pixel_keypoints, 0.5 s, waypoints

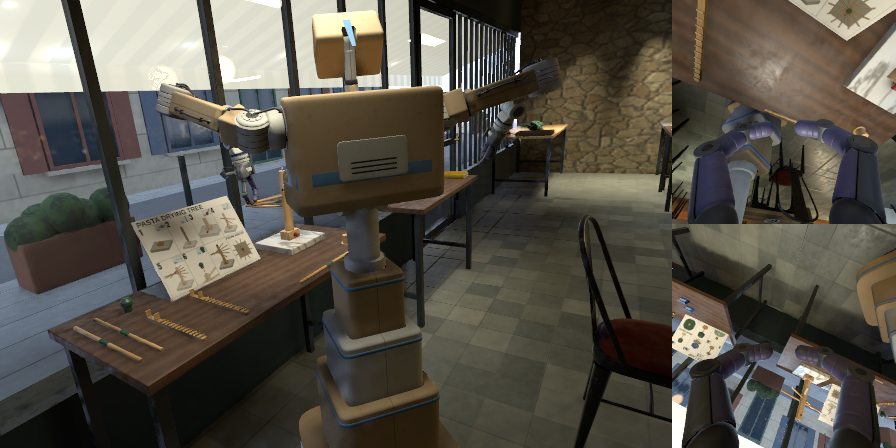R 559 -242 1550, -23 70 68, -33 60 -73, 23, tips 0 -20 130, 0 19 130. L -291 -71 1425, 24 94 25, 10 -28 95, 22, tips 0 20 130, 0 -19 130. Base. Camera 582, -8 -96 -28

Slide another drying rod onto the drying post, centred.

R658366500643402497642408503t500499500i500500500 L378452441390498453394503448t500500499i500500500 B500500500
